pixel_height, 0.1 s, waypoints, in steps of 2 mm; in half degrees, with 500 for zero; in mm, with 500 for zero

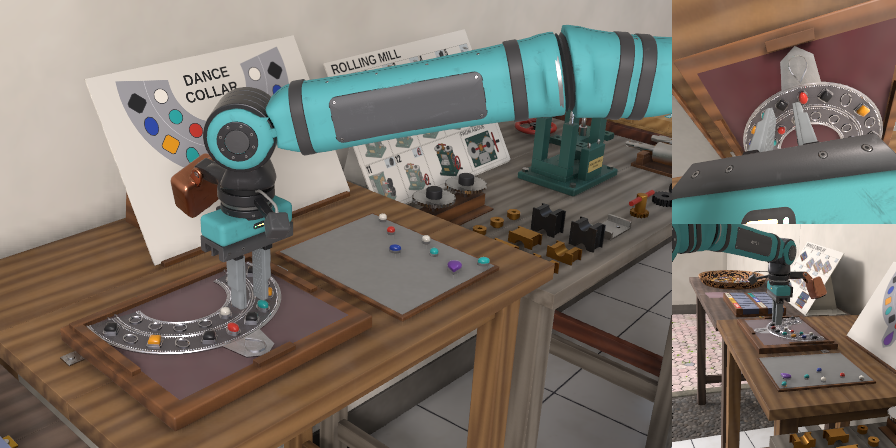R -107 563 980, 0 100 0, -73 0 -69, 25. Camera 1450, 0 43 90, 100 -1 0

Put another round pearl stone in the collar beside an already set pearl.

R316252450500500499500
